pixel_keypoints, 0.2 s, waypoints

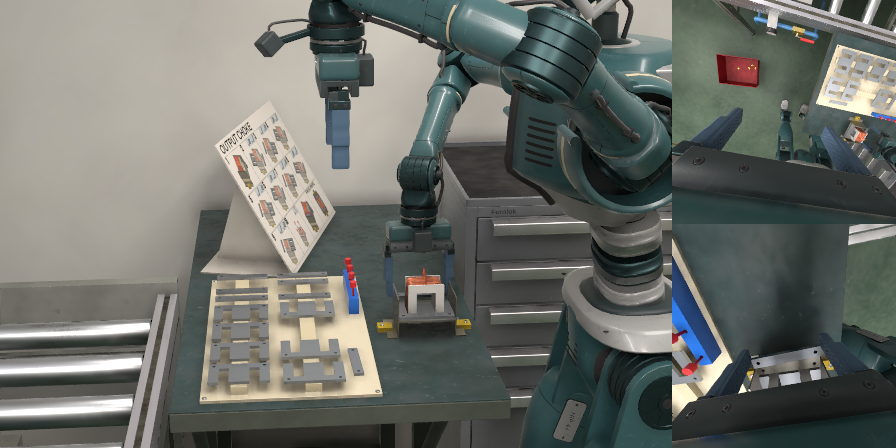R 149 114 2021, 2 97 25, 99 -5 12, 95. L 1 -97 1394, 1 95 31, -7 -31 95, 110. Base. Camera 788, -1 -95 -31

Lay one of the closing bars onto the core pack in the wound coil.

R582500496553599496610594496 L499240501 B499500500
